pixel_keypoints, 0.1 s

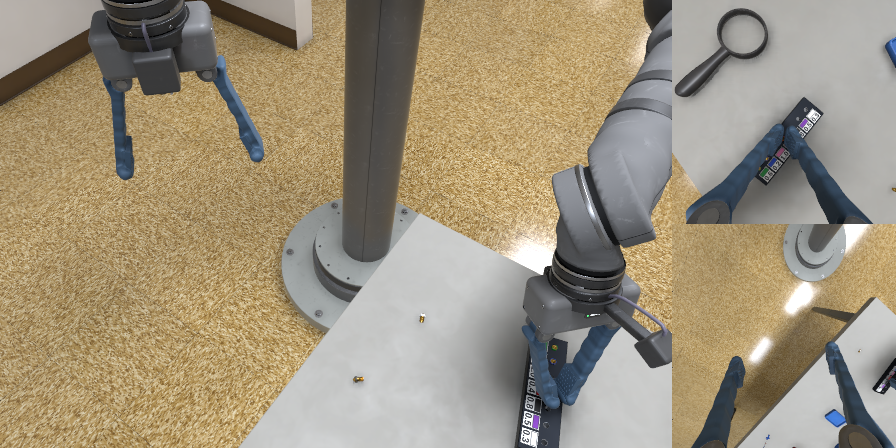R -158 -75 566, 0 61 79, 98 -15 11, 124. L 255 192 601, 6 84 54, -98 15 -12, 3. Camera 628, 0 -61 -79

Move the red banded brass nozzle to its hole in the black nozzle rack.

L736633504702752502732743505
